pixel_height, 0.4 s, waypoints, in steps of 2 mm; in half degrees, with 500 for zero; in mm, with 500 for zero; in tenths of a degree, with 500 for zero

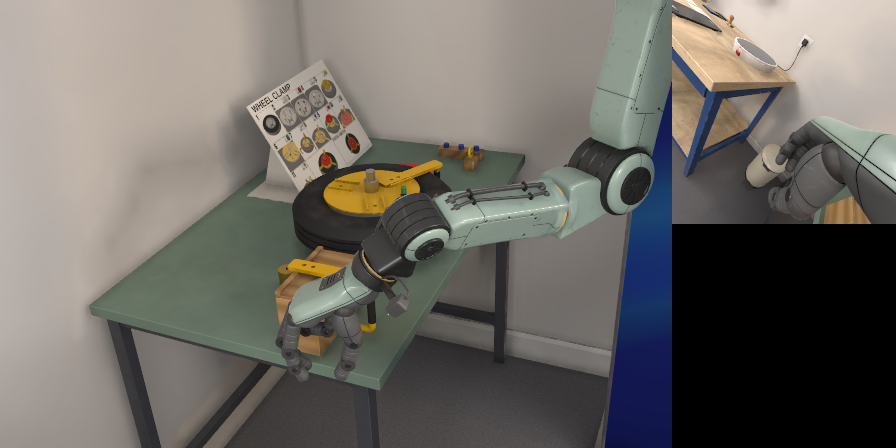R -76 693 860, -7 100 1, -98 -7 17, 34, tips 19 29 149, 31 83 150, 8 83 149, -13 48 80. Base. Camera 1647, -4 47 88, 100 8 0

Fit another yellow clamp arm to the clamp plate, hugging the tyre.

R301339477501509501501t500499499i500500500m500500500r500500500 B471499542
